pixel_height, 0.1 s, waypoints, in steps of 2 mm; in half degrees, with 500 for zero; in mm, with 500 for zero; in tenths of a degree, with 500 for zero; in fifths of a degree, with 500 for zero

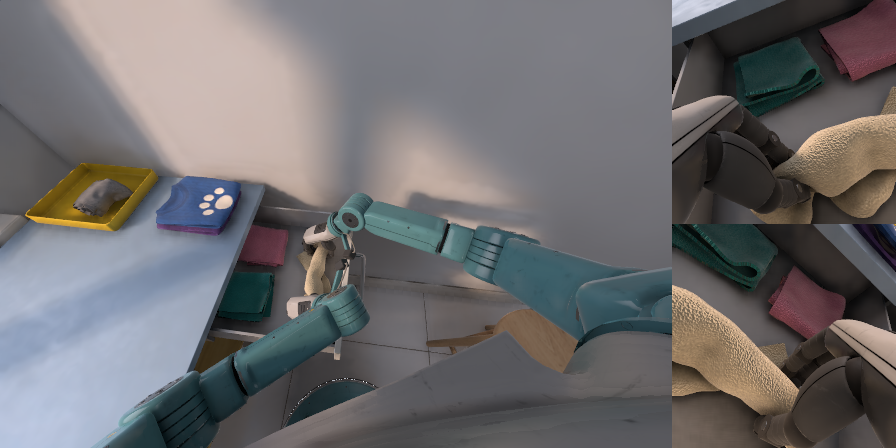R -45 633 345, 6 100 -5, -96 7 25, 32, tips 15 21 124, 21 67 126, 4 68 125. L -65 629 198, 12 93 34, 98 -16 10, 6, tips 16 -30 126, 23 -50 126, 5 -51 127. Base. Head -20 54. Camera 1247, 0 81 58, 100 0 0

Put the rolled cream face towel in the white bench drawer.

R320253307499500499484t500508500i500490500m500492500 L310303309500501499494t501482495i498510496m500507497 B500500500 E503498
